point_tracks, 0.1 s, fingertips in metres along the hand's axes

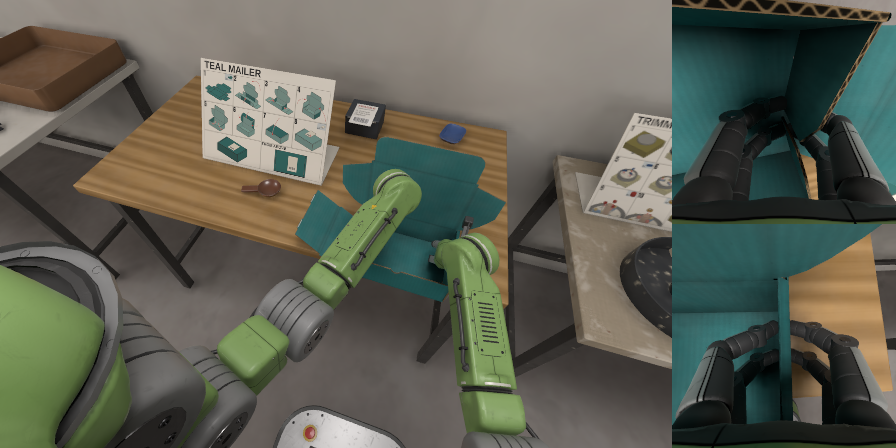R 291 82 802, 22 8 97, 94 24 -24, 5, tips 19 -11 143, 18 10 142, -18 9 142, -18 -12 142. L 65 53 840, -22 45 86, -91 -41 -1, 0, tips 18 9 147, 18 -4 144, -18 -4 144, -18 10 147. Base. Camera 1500, 0 -60 -80
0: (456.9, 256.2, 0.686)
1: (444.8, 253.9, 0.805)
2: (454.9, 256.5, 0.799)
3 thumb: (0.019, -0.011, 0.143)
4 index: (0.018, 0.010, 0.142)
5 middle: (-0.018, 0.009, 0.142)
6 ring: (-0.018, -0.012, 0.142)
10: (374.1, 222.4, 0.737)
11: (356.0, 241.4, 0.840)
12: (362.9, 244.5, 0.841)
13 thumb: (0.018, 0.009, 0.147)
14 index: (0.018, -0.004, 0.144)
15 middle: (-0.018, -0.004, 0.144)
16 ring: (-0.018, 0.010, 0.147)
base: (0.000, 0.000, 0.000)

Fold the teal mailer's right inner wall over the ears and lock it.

0: (455.2, 258.2, 0.695)
1: (444.4, 256.2, 0.814)
2: (452.4, 258.3, 0.809)
3 thumb: (0.019, -0.010, 0.142)
4 index: (0.018, 0.006, 0.141)
5 middle: (-0.018, 0.006, 0.141)
6 ring: (-0.018, -0.011, 0.142)
10: (373.3, 225.3, 0.744)
11: (355.3, 244.1, 0.847)
12: (362.1, 247.2, 0.847)
13 thumb: (0.018, -0.007, 0.139)
14 index: (0.018, 0.013, 0.135)
15 middle: (-0.018, 0.014, 0.135)
16 ring: (-0.018, -0.015, 0.134)
